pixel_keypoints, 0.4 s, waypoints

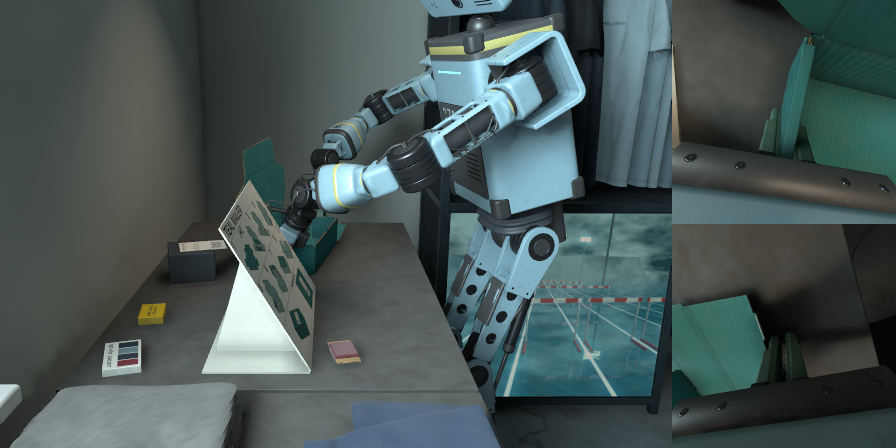R -49 0 2025, -6 100 6, 23 -5 97, 7. L -153 101 1617, -42 82 38, 23 -31 92, 9. Base. Camera 540, 1 -97 -26

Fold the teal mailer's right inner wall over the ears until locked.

R486428489481484483484484488 L459504501442559499440563503 B500500500
